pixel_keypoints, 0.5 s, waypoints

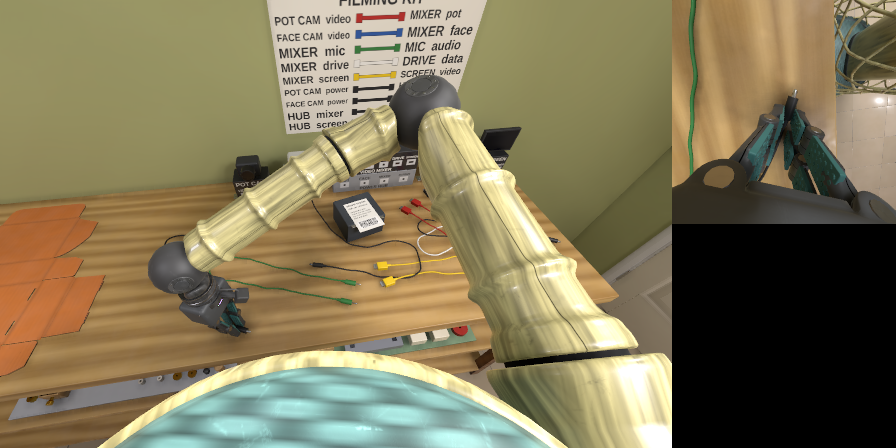R -243 230 624, 9 68 72, -26 72 -64, 12. Base. Head 3 48. Camera 638, 0 -67 -75

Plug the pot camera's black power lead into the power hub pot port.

R373588478398624473391636486
